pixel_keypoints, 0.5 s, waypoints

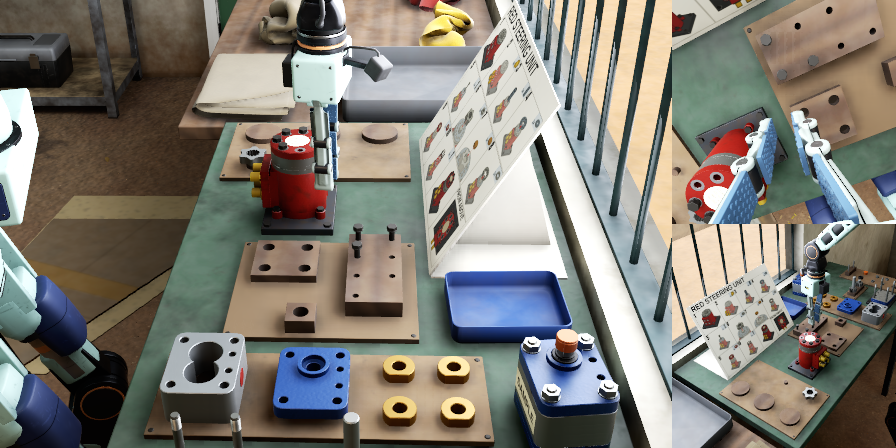R -13 -75 1190, 2 84 54, -21 53 -82, 21. Base. Camera 1527, -2 -85 -53

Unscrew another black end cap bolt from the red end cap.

R451238530468353518440358538 B500500500
